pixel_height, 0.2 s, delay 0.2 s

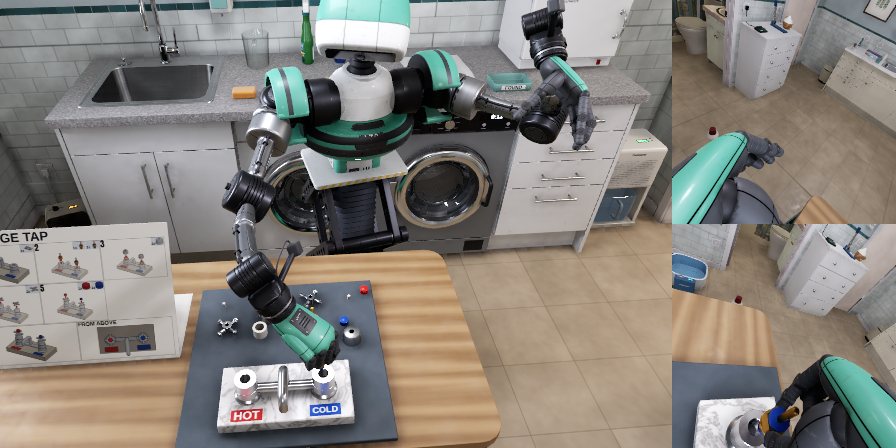R -36 772 567, 4 100 9, 88 0 -48, 11, tips 16 27 124, 17 61 125, 6 45 62, -10 43 56, -22 42 51. L 386 443 828, -50 63 -60, -84 -19 50, 96, tips 15 12 123, 21 -106 124, 4 -106 125, -13 -107 122, -28 -104 102. Base. Camera 923, -1 63 78, 100 1 0

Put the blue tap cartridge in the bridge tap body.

R321359148499500500489t503522493i502479492m500500500r500500500l500500500 L547125480500500500500 B500500500
